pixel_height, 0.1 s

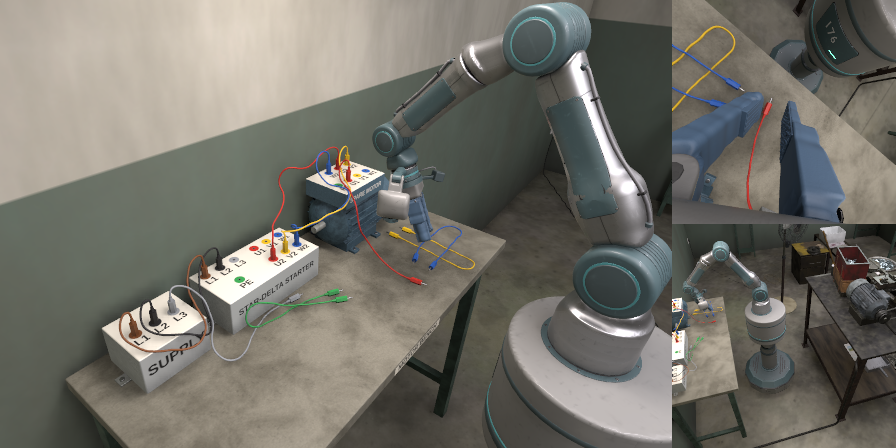R 235 581 927, 36 90 -24, -29 -14 -95, 27. Base. Camera 731, 2 52 86, 100 -4 0

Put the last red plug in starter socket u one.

R420255092488511505500 B500500500
